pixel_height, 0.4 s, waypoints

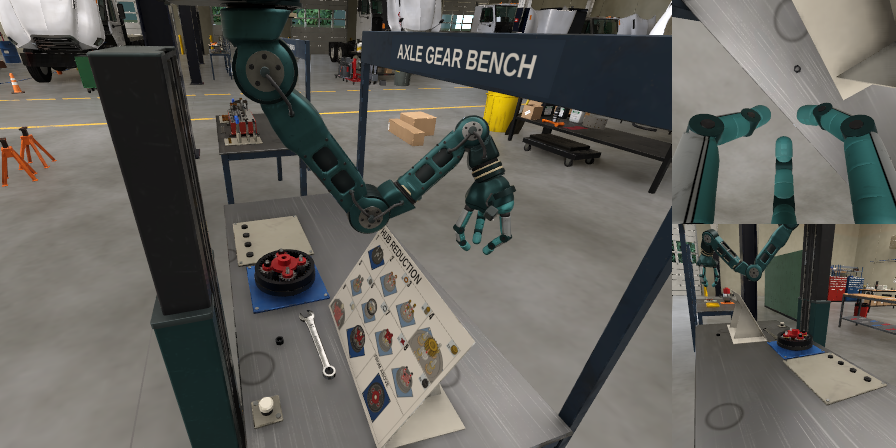R 326 411 662, 0 100 0, -64 0 77, 31, tips 0 -24 153, 21 12 153, -21 12 152. Base. Camera 708, 1 49 87, 100 -2 0

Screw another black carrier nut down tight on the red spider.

R464270205500549500499t500501500i499500499m501500500
